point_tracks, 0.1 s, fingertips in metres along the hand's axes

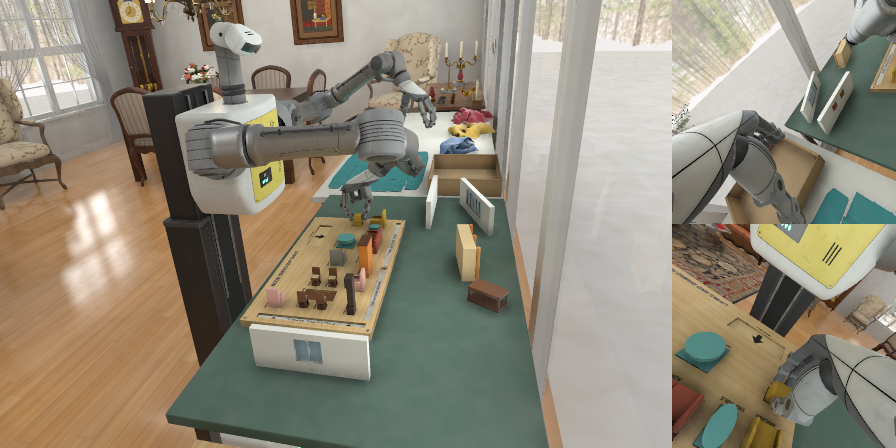R 65 -26 1381, 6 93 37, -96 -5 28, 18, tips 15 31 134, 26 65 135, 6 66 135, -11 46 60. L 285 -369 1648, 8 91 41, -71 -24 66, 104, tips 9 10 133, 25 -112 135, 7 -113 135, -11 -113 131. Base. Camera 596, -8 -91 -41
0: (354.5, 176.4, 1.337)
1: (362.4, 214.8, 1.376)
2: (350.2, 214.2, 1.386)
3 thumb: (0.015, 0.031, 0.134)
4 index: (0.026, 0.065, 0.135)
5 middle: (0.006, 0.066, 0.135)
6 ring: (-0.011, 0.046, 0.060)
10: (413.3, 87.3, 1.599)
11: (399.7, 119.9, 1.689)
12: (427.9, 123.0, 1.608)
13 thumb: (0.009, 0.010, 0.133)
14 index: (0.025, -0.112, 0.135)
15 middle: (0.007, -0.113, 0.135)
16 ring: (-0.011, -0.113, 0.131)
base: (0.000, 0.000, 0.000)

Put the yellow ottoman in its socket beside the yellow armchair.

0: (354.5, 177.0, 1.338)
1: (360.0, 215.2, 1.379)
2: (352.6, 214.8, 1.385)
3 thumb: (0.013, 0.058, 0.124)
4 index: (0.023, 0.050, 0.130)
5 middle: (0.006, 0.055, 0.130)
10: (413.3, 87.3, 1.599)
11: (399.8, 119.9, 1.690)
12: (427.9, 123.0, 1.608)
